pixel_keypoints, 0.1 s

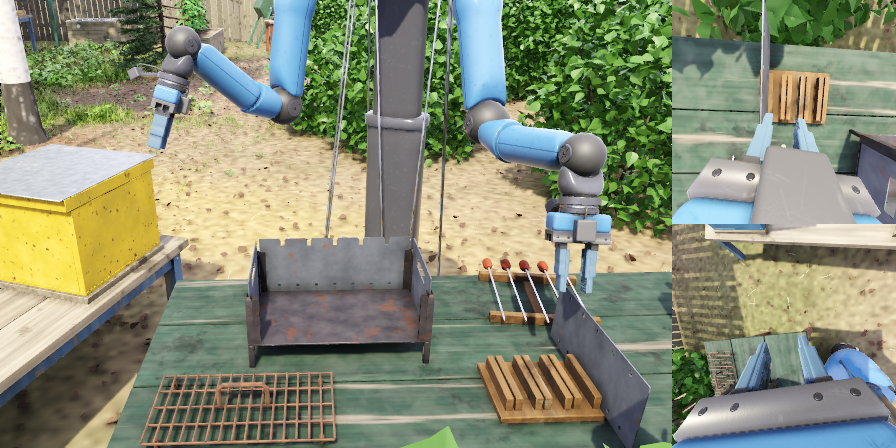R -398 -181 1287, -29 95 12, -9 -15 98, 40. L 410 105 999, -4 100 6, -100 -5 7, 32. Base. Camera 687, 1 -92 -40

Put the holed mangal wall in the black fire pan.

R336299500 L757503487740607484771607489 B500500500
